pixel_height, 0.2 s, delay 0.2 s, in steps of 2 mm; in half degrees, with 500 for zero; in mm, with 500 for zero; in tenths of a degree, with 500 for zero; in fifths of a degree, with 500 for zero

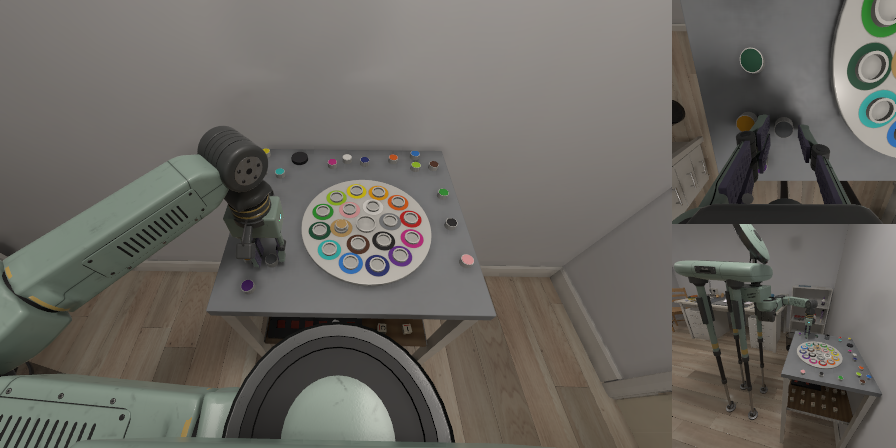R -137 488 291, 0 100 0, 100 0 -2, 36. Base. Head 1 53. Camera 1325, 0 80 60, 100 0 0

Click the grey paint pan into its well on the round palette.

R269255413500500500500 B500500500 E499500
